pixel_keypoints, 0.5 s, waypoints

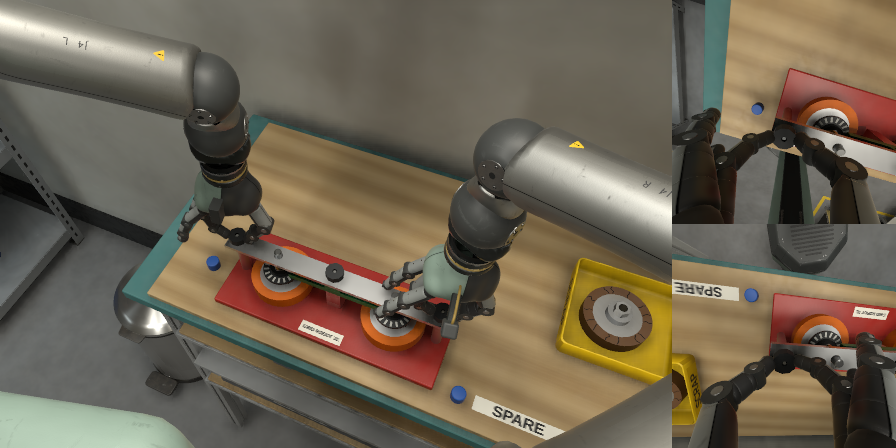R 149 119 786, -4 56 83, -97 -21 10, 19, tips 0 -19 144, 23 85 142, 0 18 146, -23 82 144. L -152 14 873, -4 57 82, 97 20 -9, 19, tips 0 19 144, 23 -78 145, 0 -17 146, -23 -78 145. Base. Camera 838, -4 -58 -82

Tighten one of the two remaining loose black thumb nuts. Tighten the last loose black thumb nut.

R626561499622631499590621499t500499500i500500500m500501501r500500500 L391438499414515499386508499t500501500i500500500m500500500r500500500 B500500500
